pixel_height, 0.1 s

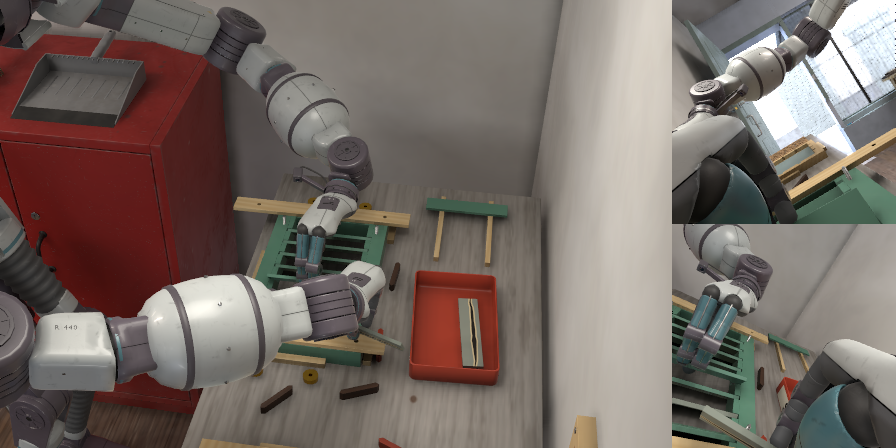R 34 1059 1065, 8 97 25, 47 -26 84, 1, tips 22 33 155, 28 53 145, 8 55 143. L -60 1098 1200, -19 80 -57, 17 59 79, 30, tips 18 -2 154, 29 -52 143, 7 -53 139. Base. Camera 1167, 0 63 78, 100 1 0

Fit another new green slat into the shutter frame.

R382309113491527504499t501508499i500496498m499497498 L304280068500500501485t501489501i500503498m500504497 B500500500
